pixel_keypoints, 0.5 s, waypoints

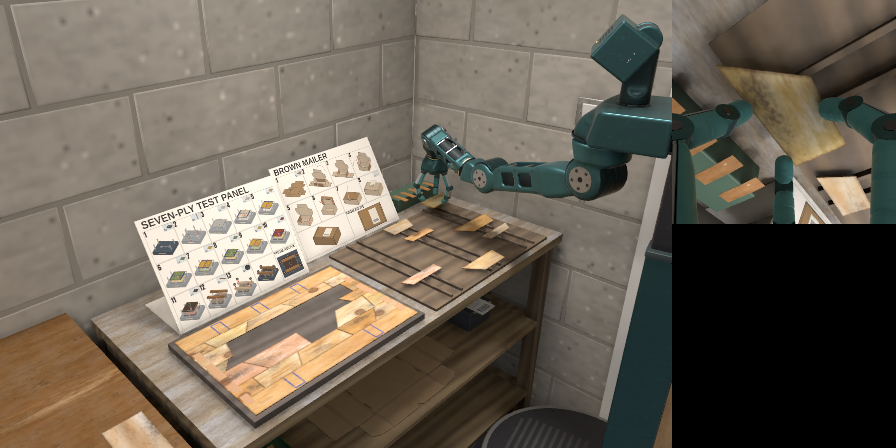R 336 -96 1997, 3 90 44, -29 43 -86, 64, tips 0 -39 152, 37 21 152, -34 20 152. Base. Camera 867, -3 -90 -44

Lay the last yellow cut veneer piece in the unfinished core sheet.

R598369480599415477595425483t500501500i495497499m503498499 B500500500
